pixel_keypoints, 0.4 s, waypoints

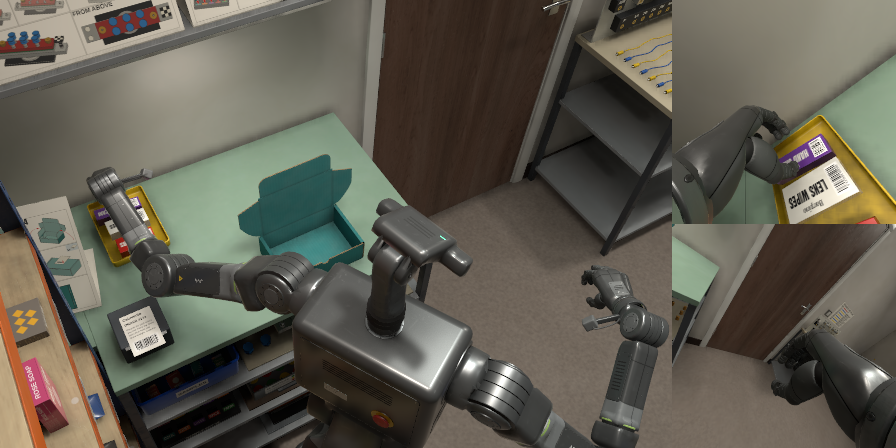R 595 157 1606, -6 23 97, -8 -97 23, 28, tips 15 26 124, 21 68 125, 4 68 125, -13 69 122, -28 71 109. L -601 -76 1865, -8 52 85, 43 79 -44, 44, tips 15 -17 124, 24 -76 125, 6 -76 125, -10 -40 66, -21 -39 60. Base. Camera 2360, 2 -62 -78

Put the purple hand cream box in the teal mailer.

R773587500t500500500i500500500m500500500r500499500l500501500 L275431514287482513279453514t500500500i500500500m501500500r500500499l500500499 B500500500
